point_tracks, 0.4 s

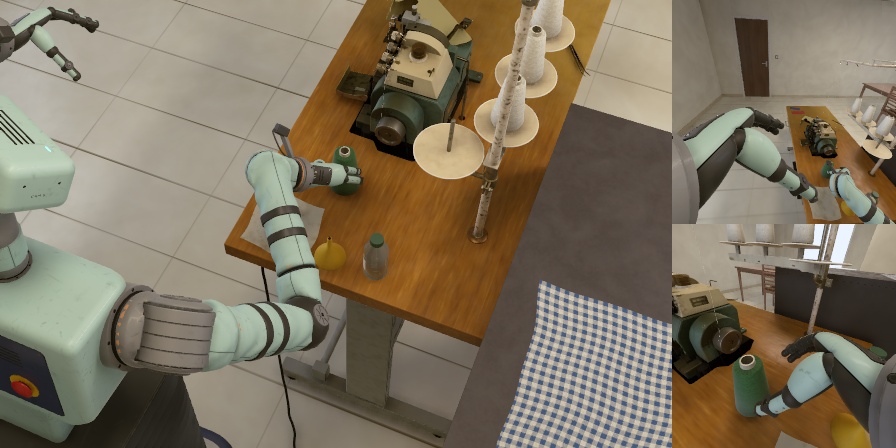R 2 -105 1772, 16 -10 98, 97 19 -14, 70, tips 13 -2 105, 18 80 105, 3 80 105. L -378 -262 1349, 75 41 52, -11 85 -51, 81, tips 13 10 103, 18 -89 104, 3 -89 105. Camera 1530, -1 -56 -83
0: (325.9, 172.3, 1.655)
1: (313.9, 165.5, 1.779)
2: (358.5, 173.7, 1.766)
3: (0.013, -0.002, 0.105)
4: (0.018, 0.080, 0.105)
5: (0.003, 0.080, 0.105)
10: (6.7, 5.1, 1.286)
11: (73.2, 73.9, 1.323)
12: (90.4, 23.1, 1.374)
13: (0.013, 0.010, 0.103)
14: (0.018, -0.089, 0.104)
15: (0.003, -0.089, 0.105)

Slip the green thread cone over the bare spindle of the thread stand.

0: (331.9, 167.6, 1.683)
1: (319.2, 161.0, 1.807)
2: (363.1, 168.8, 1.796)
5: (0.003, 0.081, 0.105)
